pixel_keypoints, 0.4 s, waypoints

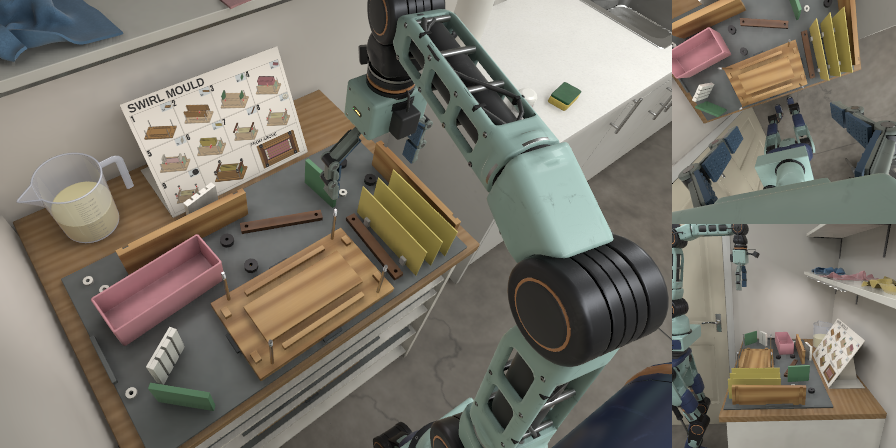R 56 -76 772, -7 57 82, 84 -41 36, 138. Base. Camera 1052, 8 -57 -82

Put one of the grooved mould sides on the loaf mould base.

R547341500493455499574399500 B556550530
